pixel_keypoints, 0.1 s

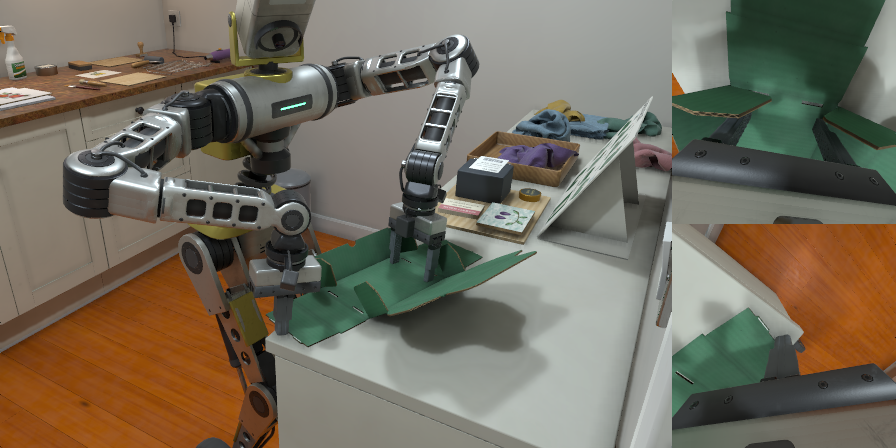R -93 175 988, -9 93 37, -93 5 -36, 0. L 154 86 1175, -6 92 38, 63 33 -70, 85. Base. Camera 597, 1 -90 -43

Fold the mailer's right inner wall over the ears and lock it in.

R452547500455640501444642501 L580485506594582502555552506 B500500500
